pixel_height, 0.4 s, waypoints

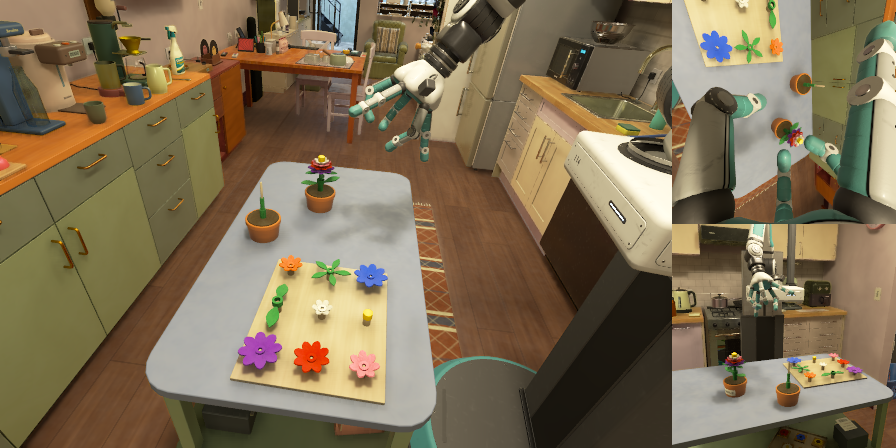R 106 250 699, -56 83 -4, -36 -20 91, 59, tips 0 -46 147, 111 -36 131, 20 27 136, -20 27 136, -111 -36 131. Base. Camera 546, 4 57 82, 100 -6 0

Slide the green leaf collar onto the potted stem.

R360140295509477488475t500519486i502500498m494490498r506491498l498500498
